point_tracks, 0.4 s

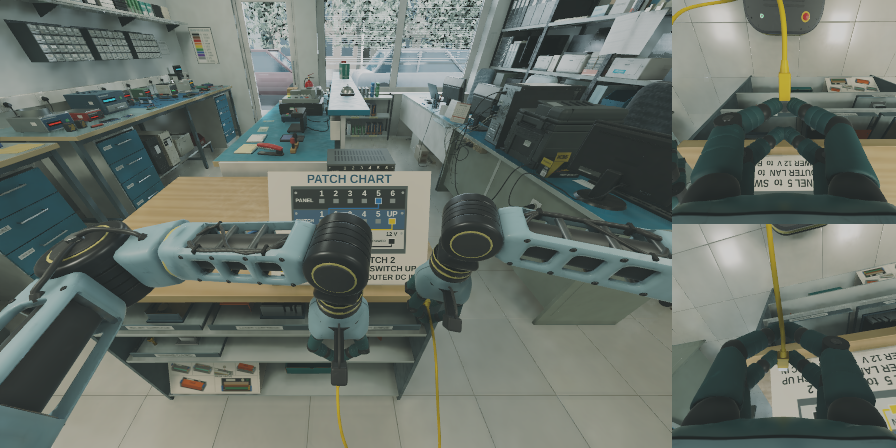R 177 165 447, 2 73 68, -98 -12 16, 0, tips 19 -4 129, 19 5 130, -19 10 130, -19 -13 131. L 4 200 386, 0 77 64, -100 -1 1, 1, tips 19 9 130, 19 -8 130, -19 -5 130, -19 5 130. Base. Camera 1352, 0 -80 -60
0: (444.8, 271.7, 0.365)
1: (431.4, 308.9, 0.445)
2: (420.7, 307.1, 0.449)
3: (0.019, -0.004, 0.129)
4: (0.019, 0.005, 0.130)
5: (-0.019, 0.010, 0.130)
6: (-0.019, -0.013, 0.131)
10: (337.9, 303.3, 0.309)
11: (330.8, 341.9, 0.386)
12: (343.5, 342.1, 0.386)
13: (0.019, 0.009, 0.130)
14: (0.019, -0.008, 0.130)
15: (-0.019, -0.005, 0.130)
16: (-0.019, 0.005, 0.130)
base: (0.000, 0.000, 0.000)

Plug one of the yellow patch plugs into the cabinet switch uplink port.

0: (444.7, 271.6, 0.366)
1: (431.4, 308.8, 0.446)
2: (420.7, 307.0, 0.449)
3: (0.019, 0.025, 0.107)
4: (0.019, -0.036, 0.091)
5: (-0.019, -0.033, 0.092)
6: (-0.019, 0.033, 0.092)
10: (337.9, 303.2, 0.309)
11: (331.1, 341.9, 0.387)
12: (343.0, 342.0, 0.386)
13: (0.019, -0.013, 0.118)
14: (0.019, 0.025, 0.106)
15: (-0.019, 0.026, 0.107)
16: (-0.019, -0.026, 0.107)
base: (-0.001, -0.007, 0.008)
